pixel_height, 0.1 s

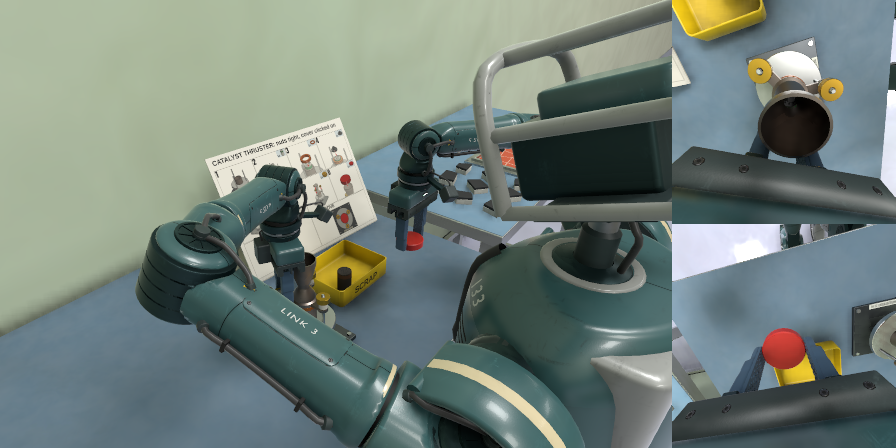R 150 516 833, 0 100 0, -64 0 -77, 54. L -93 536 685, -1 100 0, 37 0 -93, 27. Base. Camera 672, 0 50 86, 100 0 0

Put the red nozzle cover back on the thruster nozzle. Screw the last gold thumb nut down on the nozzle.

R409236157500500500491 L277288136500501499499 B500500500
